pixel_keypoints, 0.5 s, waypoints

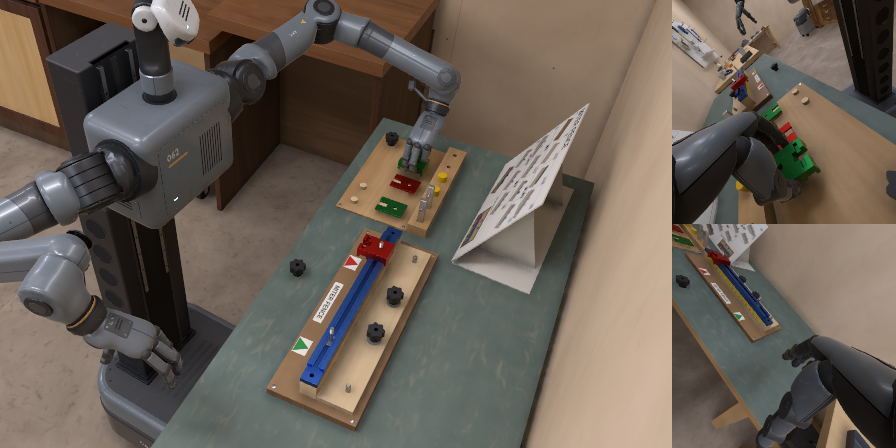R -328 232 1161, -6 71 70, 99 11 -2, 96, tips 17 -13 122, 29 106 123, 6 107 125, -18 107 121. L 208 -169 1830, -6 71 70, 45 -61 66, 44, tips 16 -15 123, 26 -76 125, 6 -76 125, -13 -40 62. Camera 1179, 6 -71 -70

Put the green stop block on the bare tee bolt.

R295638500272698500339710500t500500500i500500500m500500500r500500500 L595323435590375436583391440t503475495i499514497m500513496r500500496
